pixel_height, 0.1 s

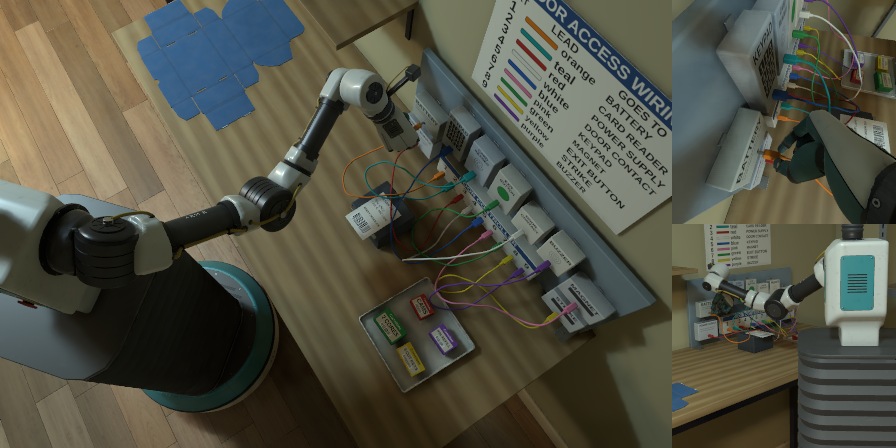R 133 1051 641, 30 81 50, 44 35 -83, 2, tips 14 34 125, 16 58 126, 7 44 70, -10 41 62, -21 40 56. Base. Camera 1216, -4 93 36, 100 5 0

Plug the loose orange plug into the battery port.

R412129165500500500498t501506499i501494499m500500499r500500499l501500499 B500500500
